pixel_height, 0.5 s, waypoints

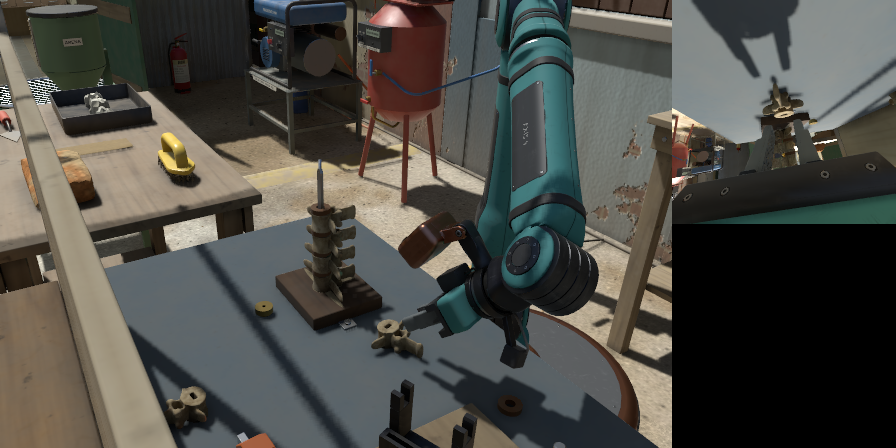R 118 506 689, -56 66 50, -67 0 -74, 27. Camera 579, 0 46 89, 100 0 0

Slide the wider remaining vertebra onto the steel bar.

R417344022500500500500
